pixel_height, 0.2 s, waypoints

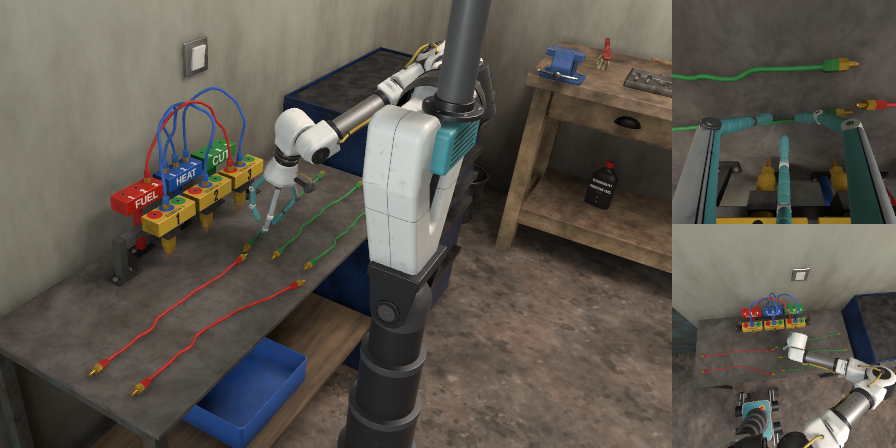R -108 899 1422, -23 96 13, -85 -13 -51, 36, tips 0 -27 198, 22 13 199, -18 11 198. Base. Camera 929, 4 53 85, 100 -8 0

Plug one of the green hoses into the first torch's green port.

R268211066499500500464t500514496i483491494m513492494 B500500500
